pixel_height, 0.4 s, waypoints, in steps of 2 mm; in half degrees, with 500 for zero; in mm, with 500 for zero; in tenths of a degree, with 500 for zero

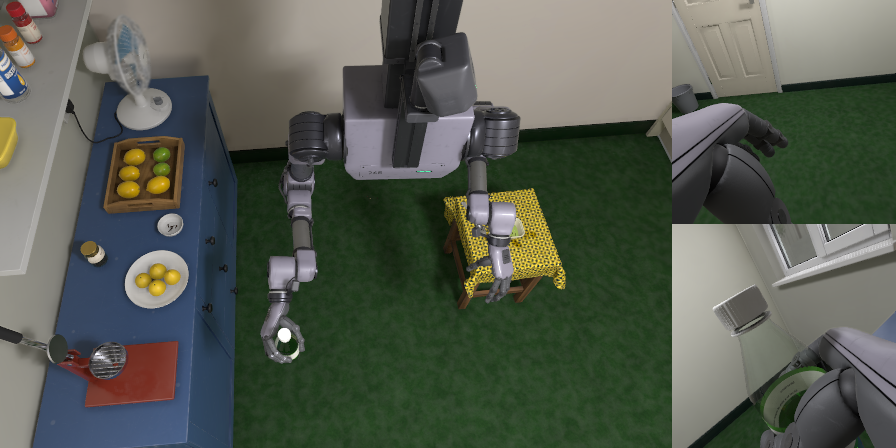R -129 1314 371, 56 47 -68, -76 -5 -65, 28, tips 15 21 123, 22 64 124, 5 65 125, -13 73 121, -35 78 110. L 415 1412 610, -38 90 -19, -44 0 90, 96, tips 15 9 124, 26 -102 125, 5 -103 125, -16 -102 122, -39 -99 105. Base. Camera 2291, -1 87 50, 100 1 0

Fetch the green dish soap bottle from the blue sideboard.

R291353489500500500485t503523494i500492498m500491496r500495499l500500500 L479282439500500500499t500500500i500500500m500500500r500500500l500500500 B483509654
